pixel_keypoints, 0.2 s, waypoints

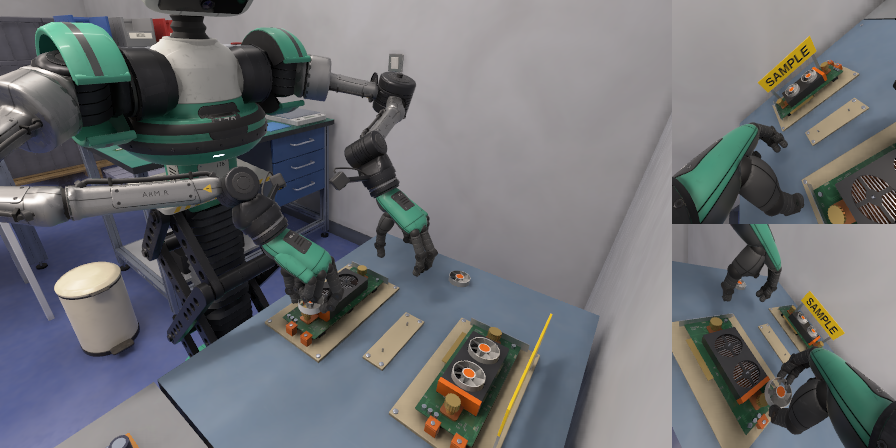R -42 127 593, -1 88 47, 96 14 -23, 37, tips 15 20 124, 23 73 125, 6 72 125, -10 43 57, -22 42 52. L 125 70 690, -1 87 48, -77 -32 56, 69, tips 15 -4 124, 23 -88 125, 6 -89 125, -10 -40 66, -21 -39 60. Base. Camera 471, 1 -88 -47

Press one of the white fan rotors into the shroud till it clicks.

R485505562473590553496596559t501510498i499495499m500497499r500500499l500500499 L599464527569532526612558522t500500500i500500500m500499500r500500500l500500500 B500500500
